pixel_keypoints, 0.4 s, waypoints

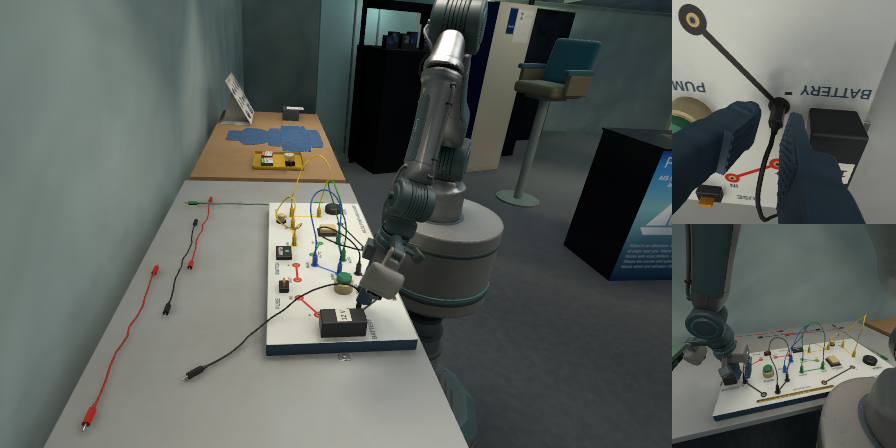R 63 161 926, -33 83 44, -11 43 -90, 20. Base. Camera 629, 7 -90 -44

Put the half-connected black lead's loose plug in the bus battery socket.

R535499453522568461514589420 B500500500
